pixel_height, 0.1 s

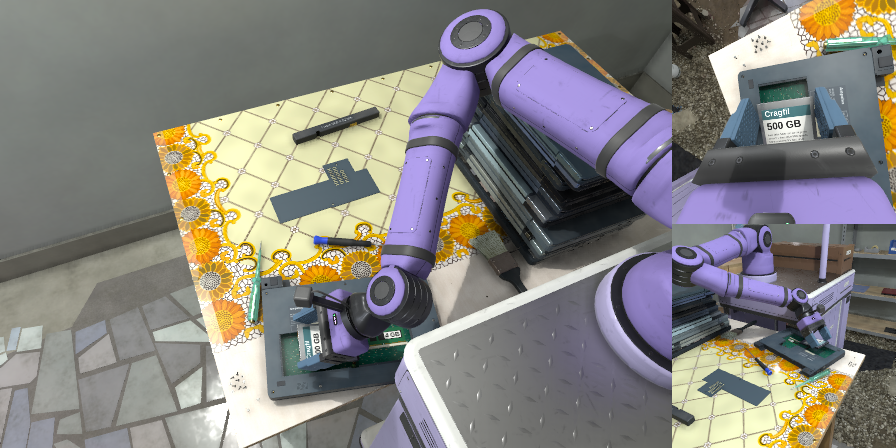R -20 730 250, -70 70 -10, -14 0 99, 69. Camera 798, 3 83 55, 100 -4 0

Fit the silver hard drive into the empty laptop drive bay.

R299343067500499498490
